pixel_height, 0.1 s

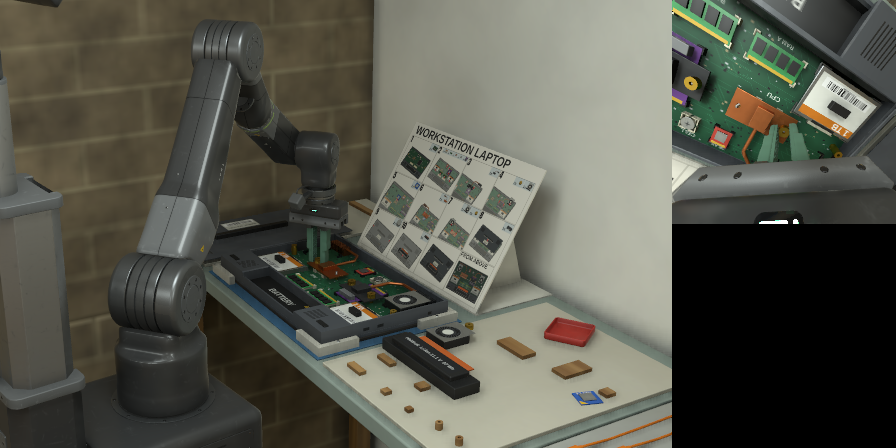R -30 787 1973, 0 100 0, -91 0 40, 14. Base. Camera 827, 0 34 94, 100 -1 0

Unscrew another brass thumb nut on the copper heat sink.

R318255040500440500486 B500500500
